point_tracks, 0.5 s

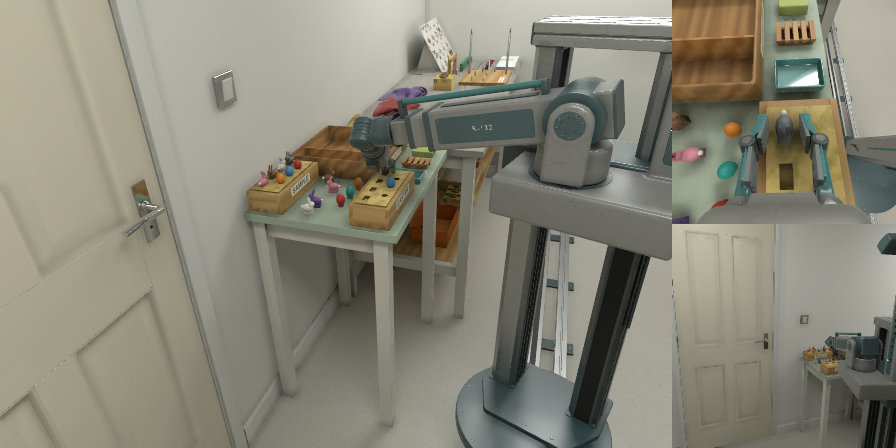R 151 -174 1488, 33 29 90, 91 13 -38, 39. Base. Camera 680, -7 -87 -49
0: (373.8, 150.0, 1.381)
1: (375.0, 165.7, 1.500)
2: (393.3, 167.4, 1.477)
base: (0.000, 0.000, 0.000)

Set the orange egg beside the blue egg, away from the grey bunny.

0: (368.5, 134.9, 1.358)
1: (369.6, 150.5, 1.478)
2: (388.1, 152.5, 1.457)
